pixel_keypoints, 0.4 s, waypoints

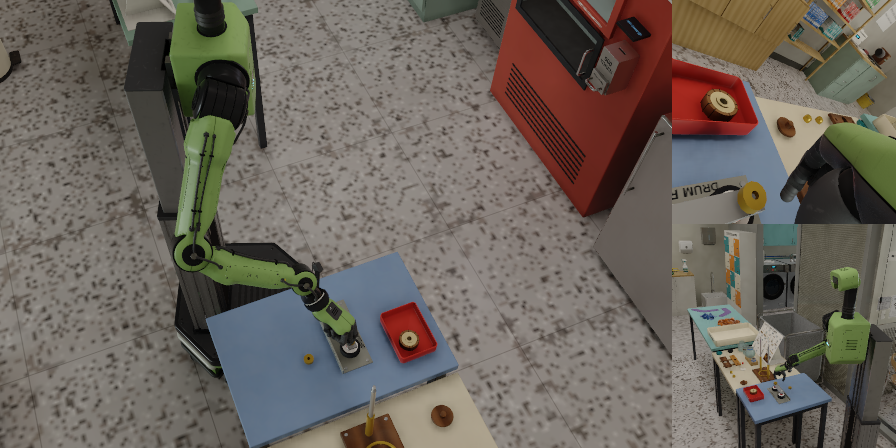R 10 298 1958, -2 69 72, 89 34 -30, 26, tips 15 19 124, 15 75 125, 7 43 74, -10 40 66. Base. Camera 1882, 0 -57 -82

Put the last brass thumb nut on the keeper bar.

R477635513469682504489681510t500500500i499500500m500500500r500500500 B500500500
